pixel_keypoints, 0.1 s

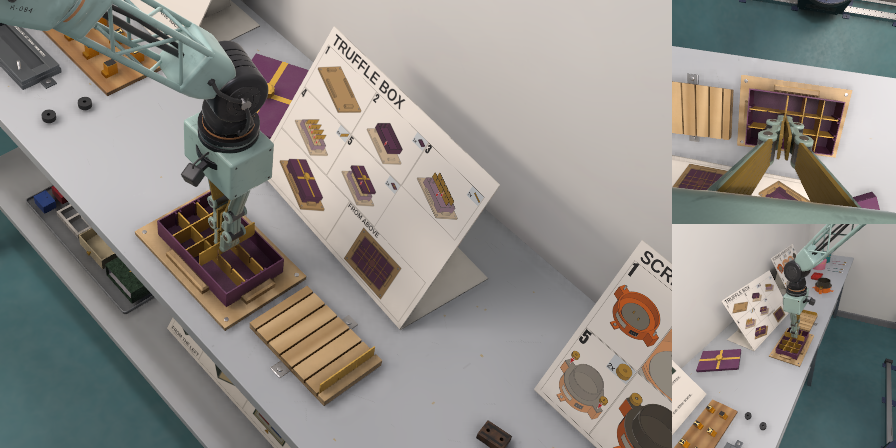R -177 19 1813, -9 64 76, -65 -62 44, 1. Camera 1491, 8 -64 -77

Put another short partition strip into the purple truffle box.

R392445502394523503388514502
